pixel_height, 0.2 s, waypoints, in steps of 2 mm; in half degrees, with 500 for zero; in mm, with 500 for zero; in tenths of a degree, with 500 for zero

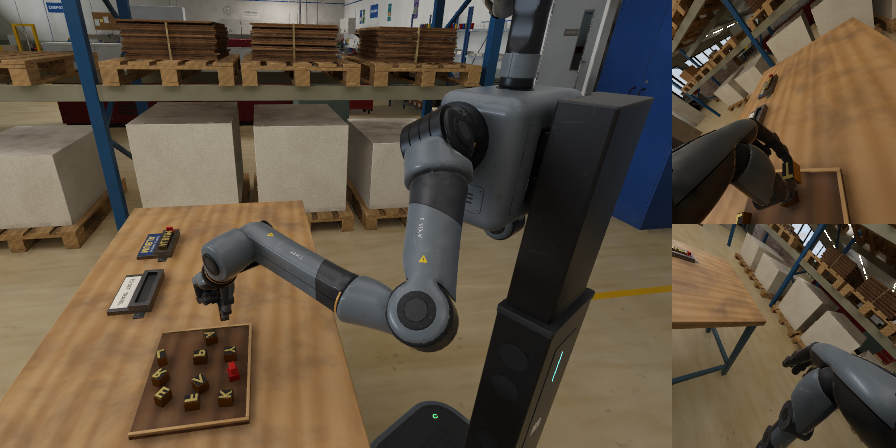R 295 380 1253, 0 100 0, -65 0 76, 96, tips 17 -13 122, 29 106 123, 6 107 125, -18 107 121. L -240 546 694, 1 100 1, 65 1 -76, 9, tips 16 -28 123, 25 -64 124, 6 -44 68, -13 -40 60. Base. Camera 1445, 1 43 90, 100 -2 0

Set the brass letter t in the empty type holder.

R421164532500500500500t500500500 L198297454500463499491t503486496i499514496m500500497r500499497 B500500500
